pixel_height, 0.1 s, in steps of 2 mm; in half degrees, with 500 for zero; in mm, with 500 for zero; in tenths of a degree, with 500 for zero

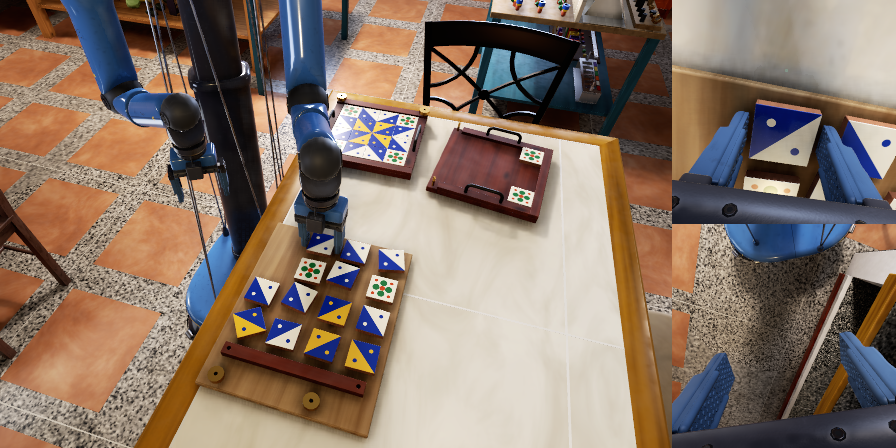R -309 771 795, 0 100 0, 98 0 21, 94. L -25 747 622, 0 100 0, 96 0 -28, 61. Base. Camera 1793, 0 74 67, 100 -1 0

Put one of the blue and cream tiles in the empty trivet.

R202191511 L321241523500500500484 B500500500
